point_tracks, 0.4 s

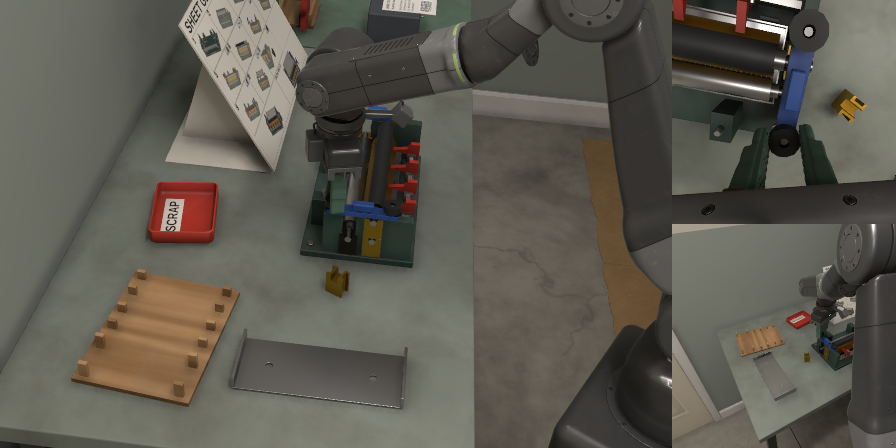R -1 -38 1305, -5 77 63, 17 63 -76, 26. Base. Camera 901, 5 -78 -63
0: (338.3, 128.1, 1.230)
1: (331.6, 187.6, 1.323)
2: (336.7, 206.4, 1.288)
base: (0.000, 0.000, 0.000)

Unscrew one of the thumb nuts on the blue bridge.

0: (338.0, 128.0, 1.229)
1: (323.1, 193.5, 1.310)
2: (344.5, 200.1, 1.300)
base: (0.000, 0.000, 0.001)
